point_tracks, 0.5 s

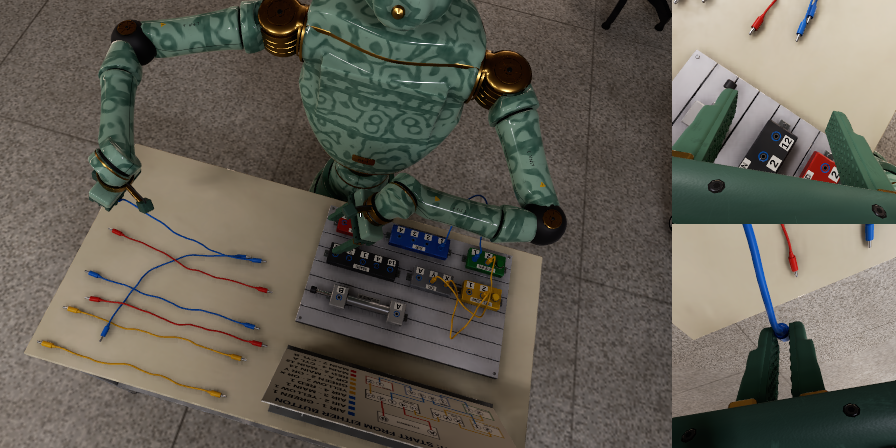R -495 -61 1136, -38 27 89, -44 79 -43, 10. L 1 21 1154, -64 37 67, -12 -91 40, 71. Base. Camera 2083, 9 -42 -90
0: (114.7, 177.2, 1.030)
1: (119.2, 190.6, 1.142)
2: (110.7, 200.9, 1.129)
10: (372.0, 211.9, 1.074)
11: (333.2, 214.3, 1.172)
12: (337.9, 251.0, 1.136)
base: (0.000, 0.000, 0.000)

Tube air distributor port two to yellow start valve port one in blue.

0: (127.8, 151.7, 0.965)
1: (148.0, 180.1, 1.076)
2: (142.9, 187.5, 1.068)
